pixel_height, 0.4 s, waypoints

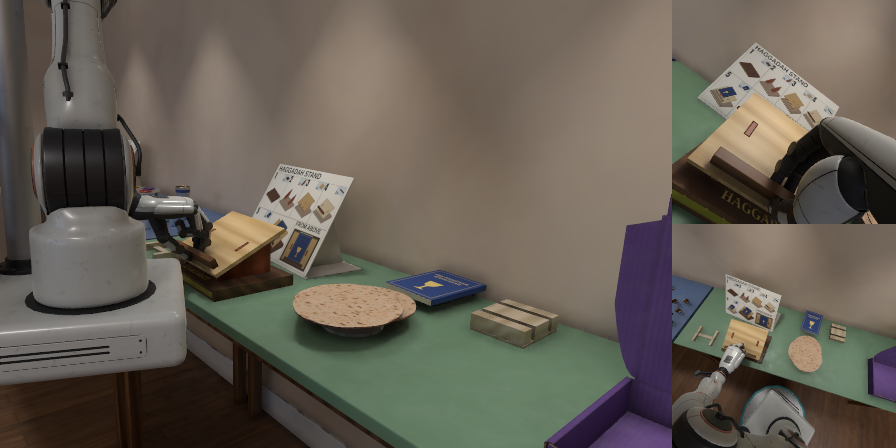R -347 332 1221, 34 90 27, 71 -43 55, 10, tips 21 51 176, 34 82 178, 9 83 177, -14 61 80, -31 60 72. Base. Camera 419, 1 20 98, 100 -4 0

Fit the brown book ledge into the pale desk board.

R191249087500500500506t500496500i500503500m501503500r500500500l501500500 B500500500
